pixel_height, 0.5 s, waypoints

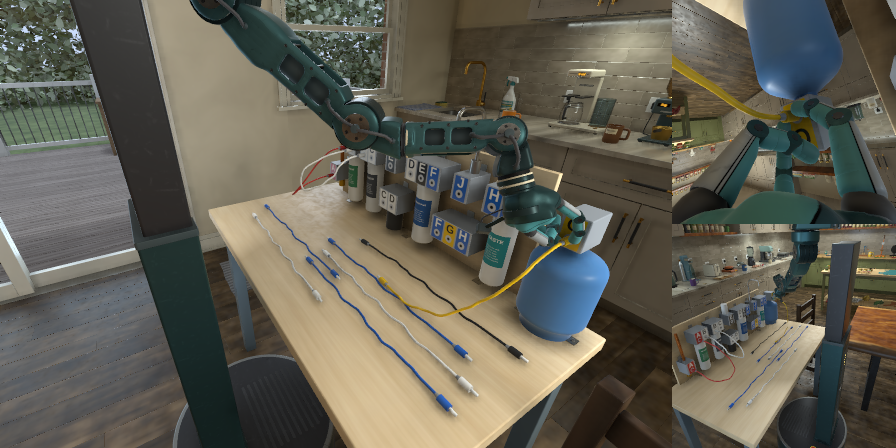R 441 331 555, 75 66 1, 49 -56 67, 27, tips 0 29 107, 16 9 152, -15 9 153. Base. Camera 579, 0 46 89, 100 0 0

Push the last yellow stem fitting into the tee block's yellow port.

R517223274508476504501t500500500i500500500m499500499 B500500500
